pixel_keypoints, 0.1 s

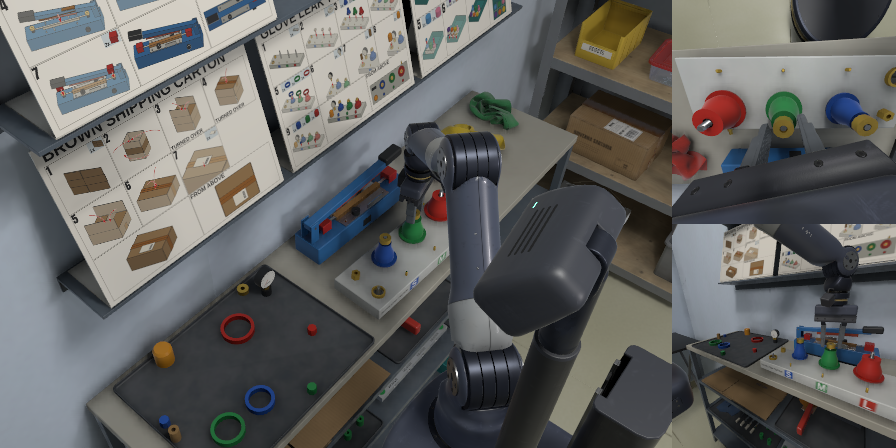R 190 -28 1651, 0 71 71, -44 63 -63, 39. Base. Camera 2114, 0 -70 -71

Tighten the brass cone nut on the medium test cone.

R581425500575469501578494499 B500500500
